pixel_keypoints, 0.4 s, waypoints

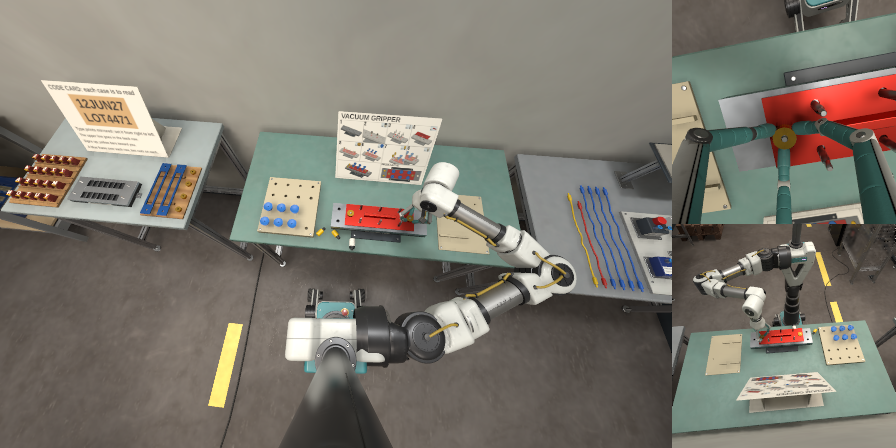R 304 -23 917, 0 36 93, -69 -67 26, 23, tips 0 -17 198, 16 8 199, -15 9 199. Base. Camera 955, -1 -36 -93

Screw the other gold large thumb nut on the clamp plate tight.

R582470501575493502570485499t500511496i481491493m517491493 B500500500
